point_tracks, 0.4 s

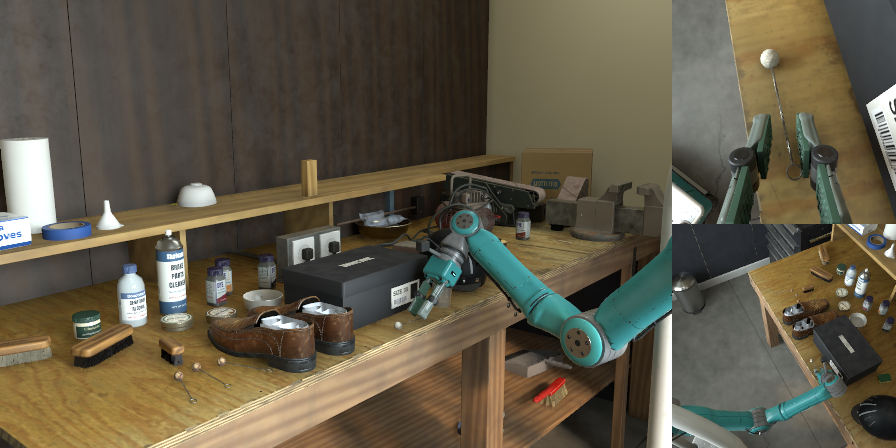R 193 199 1616, -53 81 -26, -60 -14 79, 20. Camera 534, -2 -98 -19
0: (443.4, 266.3, 1.648)
1: (424.1, 310.8, 1.601)
2: (412.1, 306.8, 1.632)

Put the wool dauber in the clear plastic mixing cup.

0: (443.5, 265.7, 1.649)
1: (424.1, 310.2, 1.602)
2: (412.2, 306.1, 1.633)
